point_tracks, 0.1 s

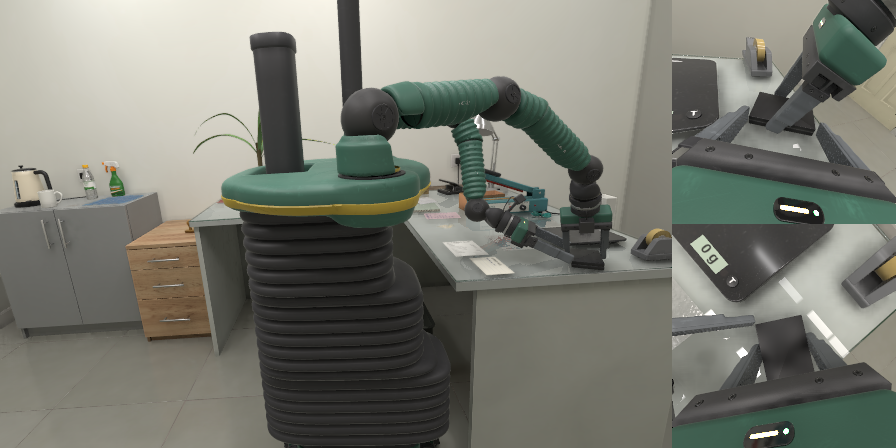R 691 81 1048, 31 82 48, 88 -5 -48, 72. L 644 75 1058, 84 45 -31, -46 26 -85, 110. Base. Camera 1174, -6 -96 -26
0: (584.0, 216.5, 0.991)
1: (564.5, 252.5, 1.070)
2: (604.0, 252.0, 1.026)
10: (522.4, 230.2, 1.095)
11: (566.4, 257.4, 1.003)
12: (563.5, 242.6, 1.113)
base: (0.000, 0.000, 0.000)

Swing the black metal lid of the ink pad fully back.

0: (583.6, 218.6, 0.992)
1: (566.1, 254.4, 1.069)
2: (601.5, 254.1, 1.029)
10: (524.4, 230.8, 1.093)
11: (568.7, 258.2, 1.000)
12: (565.5, 243.3, 1.111)
